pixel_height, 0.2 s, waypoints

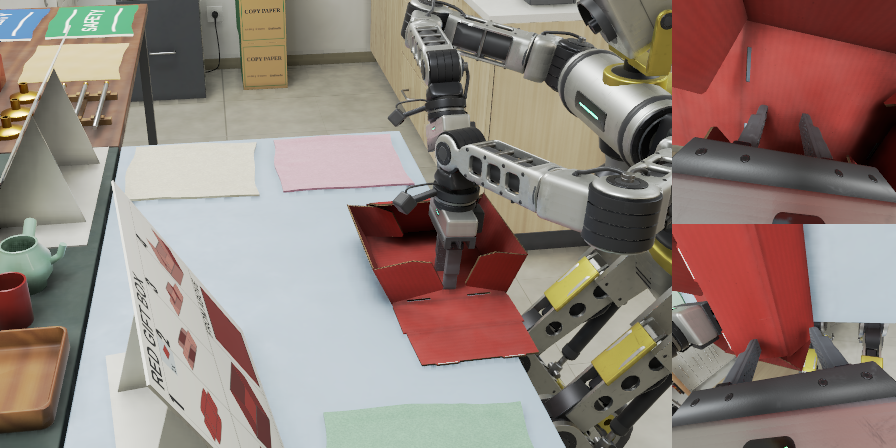R 194 657 1333, 8 87 -49, -15 50 85, 69. L 168 724 1179, -6 100 -1, -12 0 99, 45. Base. Camera 739, 0 48 88, 100 1 0

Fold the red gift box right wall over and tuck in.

R453193078500500500501 L445275008500500499501 B500500500
